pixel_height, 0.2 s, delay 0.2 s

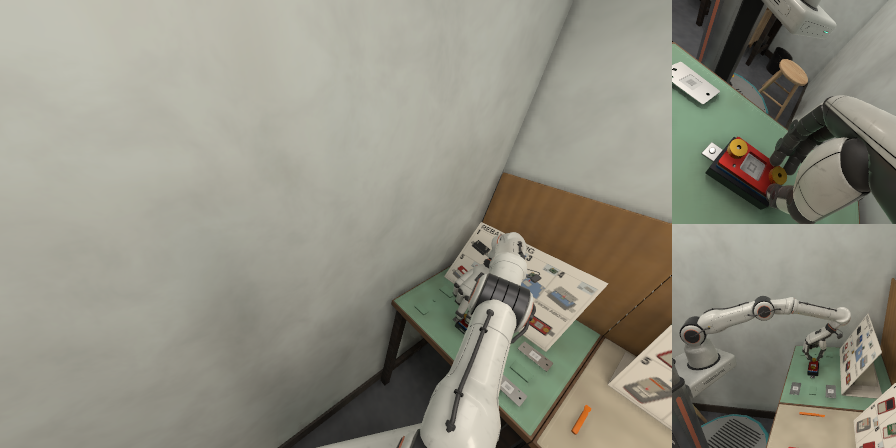R 497 774 539, -4 100 -2, -82 -4 -57, 22, tips 20 45 176, 34 89 178, 8 89 178, -14 60 80, -31 60 72. Base. Camera 840, 0 56 83, 100 0 0

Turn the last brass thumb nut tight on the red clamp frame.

R467313065499411500502t500499500i500501500m500500500r501500505l500497504 B500500500
